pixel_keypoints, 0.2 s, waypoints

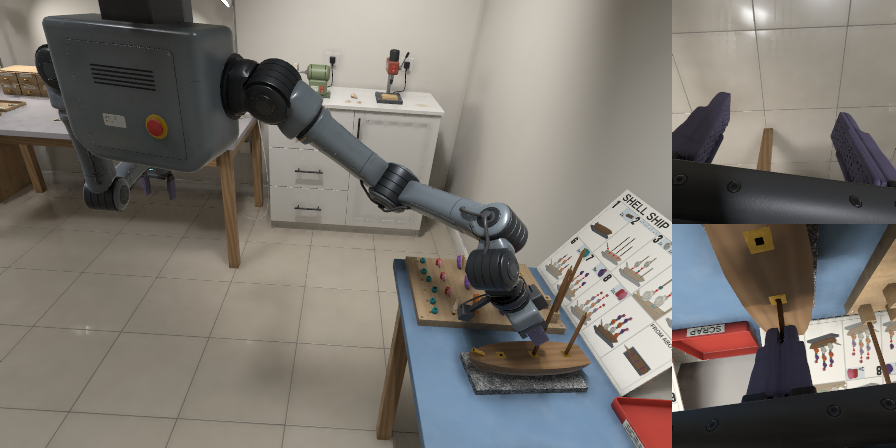R 389 215 780, 60 66 45, -7 -52 85, 4. L -663 -115 1525, -6 86 51, -97 -18 18, 94. Base. Camera 1430, 6 -86 -51

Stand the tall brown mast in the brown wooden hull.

R674618509699676511695666505 L319409500 B500500500
